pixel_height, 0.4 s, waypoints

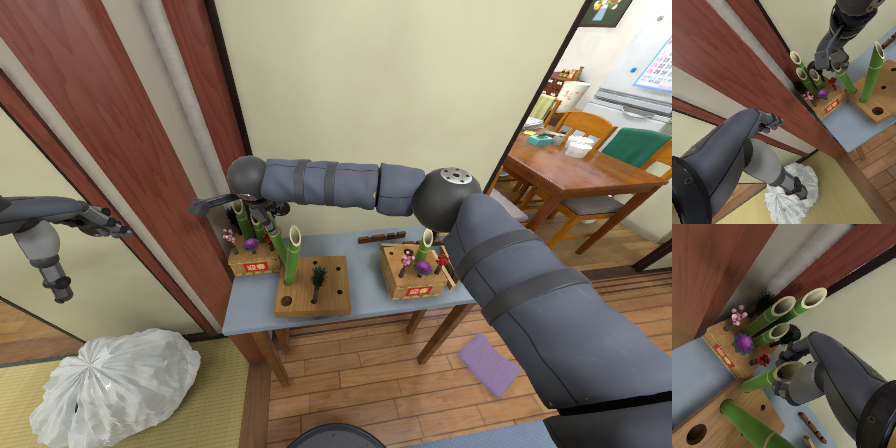R -165 395 428, 17 98 5, -43 3 90, 20, tips 14 29 124, 24 63 125, 6 63 125, -10 40 60, -21 39 54. L -359 269 216, 0 100 0, 5 0 -100, 96, tips 15 12 123, 21 -106 124, 4 -106 125, -13 -107 122, -28 -104 102. Camera 600, 1 67 74, 100 -1 0

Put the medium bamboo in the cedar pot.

R282209259500500501485t502518494i499490497m499492497r500502497l500501498 L095257331500500500500
